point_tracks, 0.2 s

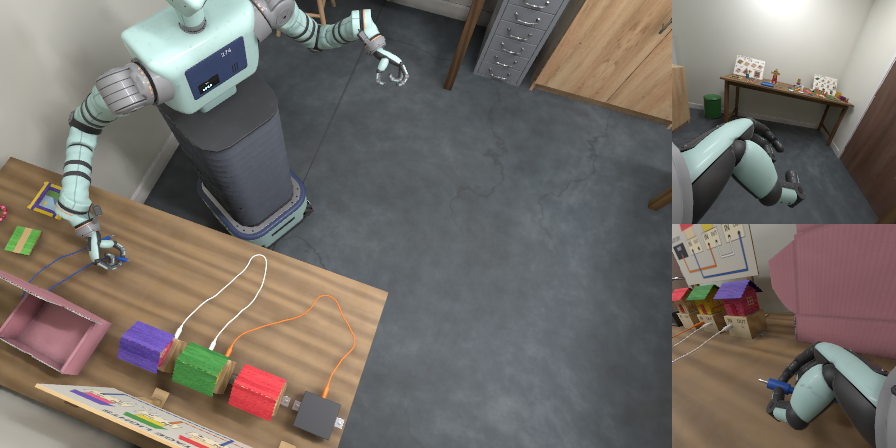R -611 108 1221, 75 40 52, -26 91 -33, 2, tips 15 26 90, 16 44 92, 5 38 52. L 164 -408 1263, -5 99 16, -100 -5 1, 17, tips 14 -19 90, 14 -60 92, 5 -37 63. Base. Camera 1210, 0 -38 -92
0: (78.3, 244.8, 1.158)
1: (124.4, 256.9, 1.225)
2: (121.1, 264.1, 1.217)
3: (0.015, 0.026, 0.090)
4: (0.016, 0.044, 0.092)
5: (0.005, 0.038, 0.052)
10: (393.0, 43.6, 1.244)
11: (383.9, 85.8, 1.263)
12: (396.3, 86.4, 1.263)
13: (0.014, -0.019, 0.090)
14: (0.014, -0.060, 0.092)
15: (0.005, -0.037, 0.063)
base: (0.000, 0.000, 0.000)

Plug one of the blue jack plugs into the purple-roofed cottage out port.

0: (85.6, 243.7, 1.159)
1: (129.4, 260.7, 1.219)
2: (125.6, 266.9, 1.213)
3: (0.017, 0.046, 0.078)
4: (0.021, 0.024, 0.074)
5: (0.005, 0.038, 0.053)
10: (393.0, 43.6, 1.244)
11: (383.8, 85.8, 1.263)
12: (396.3, 86.4, 1.263)
13: (0.014, -0.018, 0.091)
14: (0.014, -0.060, 0.091)
15: (0.005, -0.037, 0.064)
